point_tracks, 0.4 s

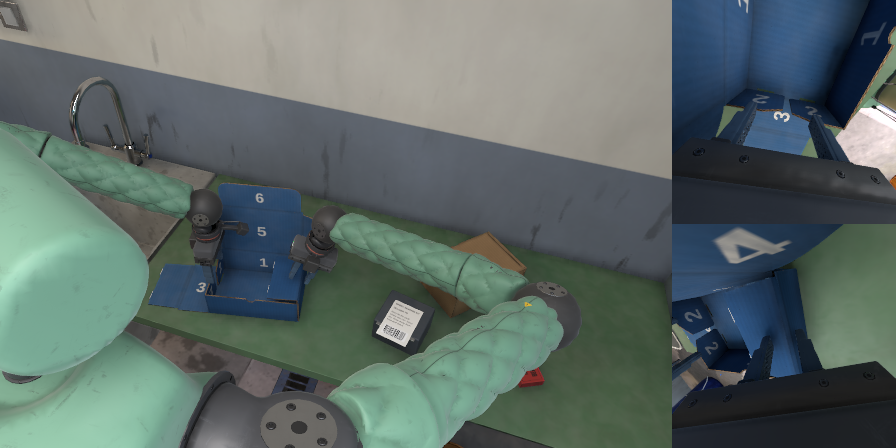R -92 134 1320, -38 64 67, 92 34 20, 31. L -316 111 1334, -4 71 70, -9 70 -71, 71. Base. Camera 1111, 4 -72 -70
0: (315.9, 246.7, 1.240)
1: (289.7, 271.9, 1.315)
2: (308.4, 278.3, 1.325)
10: (207.2, 233.5, 1.249)
11: (208.6, 279.4, 1.301)
12: (217.8, 252.8, 1.366)
base: (0.000, 0.000, 0.000)

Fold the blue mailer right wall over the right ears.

0: (313.1, 247.2, 1.242)
1: (289.4, 272.7, 1.321)
2: (308.5, 278.4, 1.330)
10: (207.8, 236.9, 1.257)
11: (208.8, 282.8, 1.307)
12: (218.0, 256.0, 1.374)
base: (0.000, 0.000, 0.001)
